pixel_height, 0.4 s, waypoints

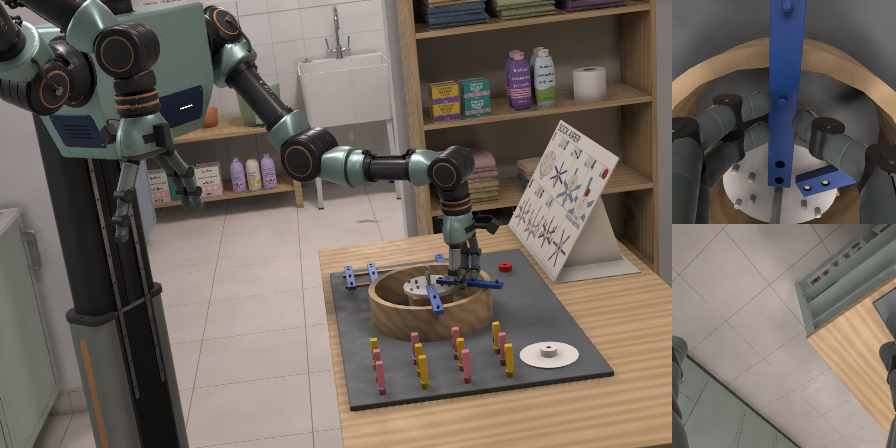R -298 357 1271, 0 100 0, 53 0 85, 126, tips 0 -75 146, 12 74 147, -12 74 147. L 176 688 1725, 4 100 7, -47 8 -88, 12, tips 0 14 144, 12 -15 146, -12 -15 146. Base. Camera 789, -4 30 95, 99 12 0

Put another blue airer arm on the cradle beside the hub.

R157213432500500500500 L464282092500500500488t500476487i500521491m500521491 B500500500
